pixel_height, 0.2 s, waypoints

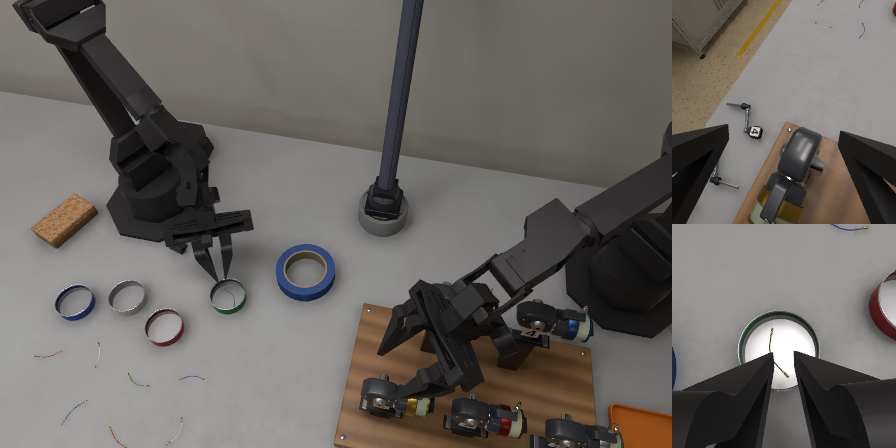R -207 786 470, 13 85 -51, -97 0 -25, 12. L 78 658 243, -62 72 -30, -21 22 95, 66. Camera 845, 0 80 59, 100 0 0

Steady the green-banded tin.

R228293032499495497501 L393371188500500500500
